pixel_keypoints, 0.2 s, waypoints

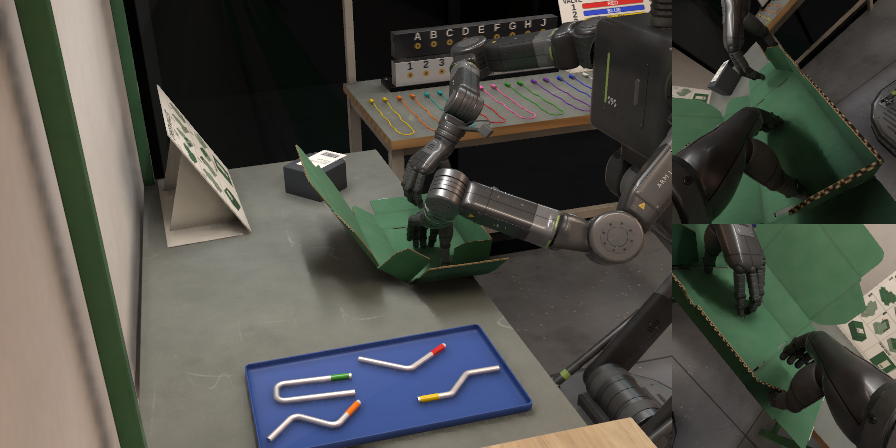R 218 -59 1781, 6 89 45, -87 27 -42, 53, tips 14 11 124, 21 79 125, 4 79 125, -13 80 122, -27 82 110. L 209 66 1616, 3 89 46, 17 45 -88, 96, tips 15 12 123, 21 -106 124, 4 -107 125, -13 -107 121, -28 -103 103. Base. Camera 1646, -6 -90 -44

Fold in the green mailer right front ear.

R584395483597462484574474485t501503500i500500500m500500500r500500500l500501500 L600479505607575505592535505t500496501i500500500m498497500r500501500l500499499 B500500500
